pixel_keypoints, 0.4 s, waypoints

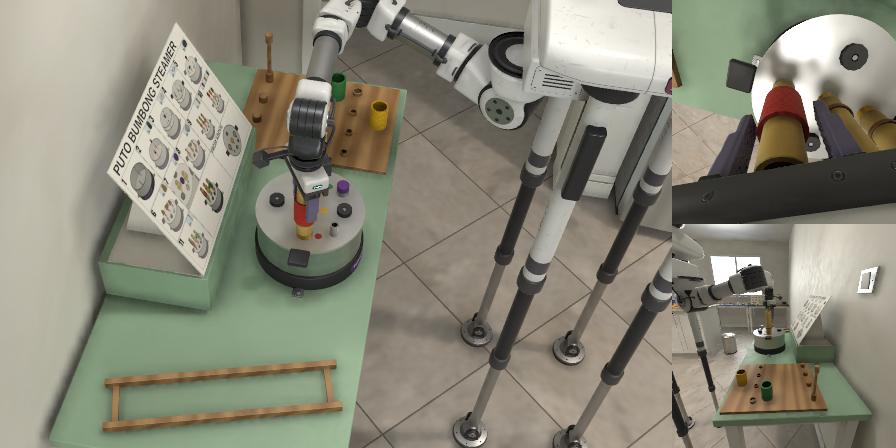R -59 -39 1660, -5 64 77, -37 -73 58, 58. Base. Camera 1481, 5 -63 -77

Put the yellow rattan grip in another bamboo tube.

R470401497476489496460442498 B500500500
